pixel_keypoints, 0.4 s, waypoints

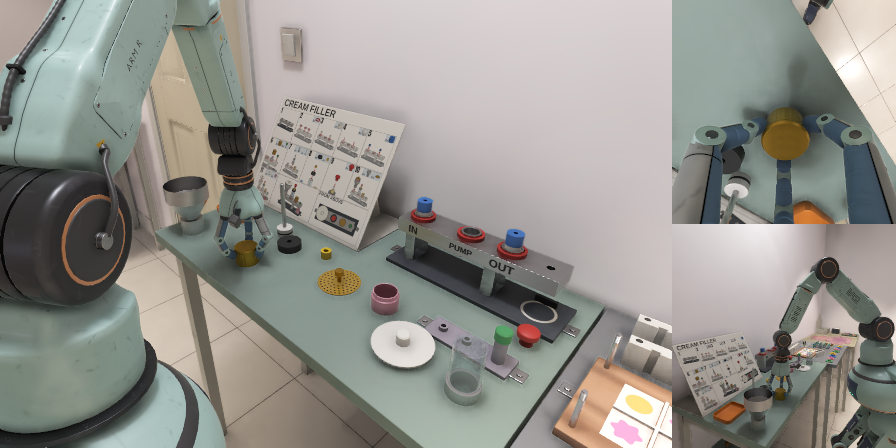R -193 53 927, 1 88 48, -90 -21 39, 45, tips 0 -30 146, 28 16 146, -26 15 146. Base. Camera 519, 0 -88 -48

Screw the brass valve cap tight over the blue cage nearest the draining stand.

R428444470442525475423518468t500524490i469483484m528484485 B500500500
